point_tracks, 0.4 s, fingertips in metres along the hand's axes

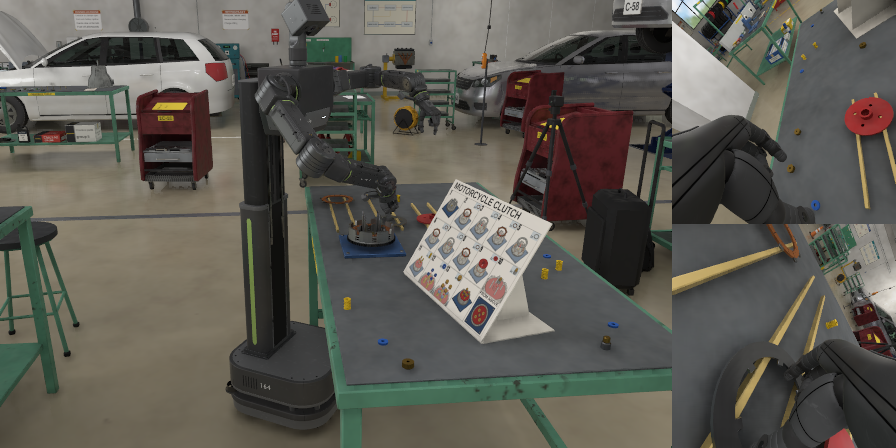R 191 -16 2109, 28 91 31, -4 -31 95, 46, tips 13 0 105, 13 80 106, 5 37 62, -9 34 56, -18 33 50. L 355 -356 2269, 0 95 31, -65 -23 72, 34, tips 13 -8 105, 13 -71 105, 5 -37 62, -8 -34 56, -18 -33 50. Base. Camera 1504, 0 -95 -31
0: (379.9, 187.3, 2.073)
1: (389.7, 221.3, 2.078)
2: (387.4, 215.8, 2.141)
3 thumb: (0.013, 0.000, 0.105)
4 index: (0.013, 0.080, 0.106)
5 middle: (0.005, 0.037, 0.062)
6 ring: (-0.009, 0.034, 0.056)
7 little: (-0.018, 0.033, 0.050)
10: (429.0, 98.2, 2.232)
11: (422.3, 129.2, 2.289)
12: (433.0, 130.8, 2.250)
13 thumb: (0.013, -0.008, 0.105)
14 index: (0.013, -0.071, 0.105)
15 middle: (0.005, -0.037, 0.062)
16 ring: (-0.008, -0.034, 0.056)
17 little: (-0.018, -0.033, 0.050)
base: (0.000, 0.000, 0.000)

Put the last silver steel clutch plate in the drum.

0: (379.9, 187.3, 2.072)
1: (390.3, 222.7, 2.064)
2: (386.9, 214.5, 2.155)
3 thumb: (0.015, -0.022, 0.098)
4 index: (0.014, 0.101, 0.098)
5 middle: (0.005, 0.037, 0.063)
10: (429.0, 98.2, 2.232)
11: (422.3, 129.2, 2.289)
12: (432.9, 130.8, 2.250)
16 ring: (-0.008, -0.034, 0.055)
